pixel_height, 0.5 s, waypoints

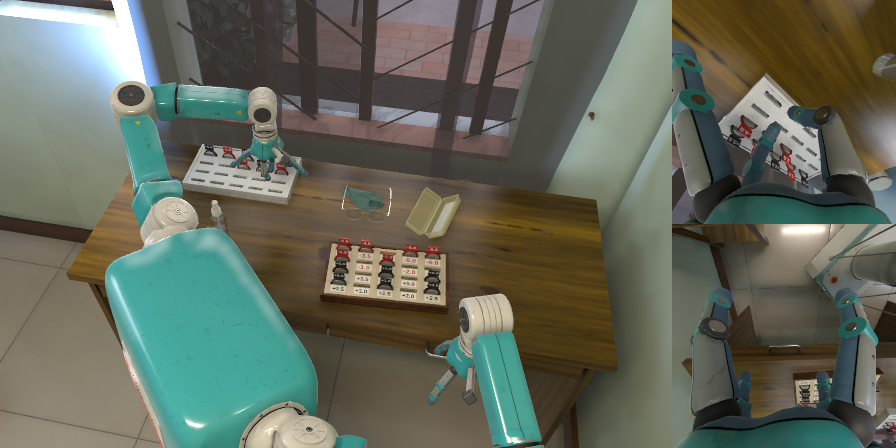R 239 1016 519, 0 100 0, -53 0 85, 126, tips 0 -73 123, 72 0 123, 0 72 123, -72 0 123. L -172 1079 1142, 0 100 -1, -17 -1 -99, 17, tips 0 15 123, 96 0 109, 0 -15 123, -96 0 108. Base. Camera 1197, 0 75 67, 100 0 0

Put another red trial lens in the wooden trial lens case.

R462379181i500500500 L239148105501502501501t500499500i500500500m500500500r500500500 B500500500
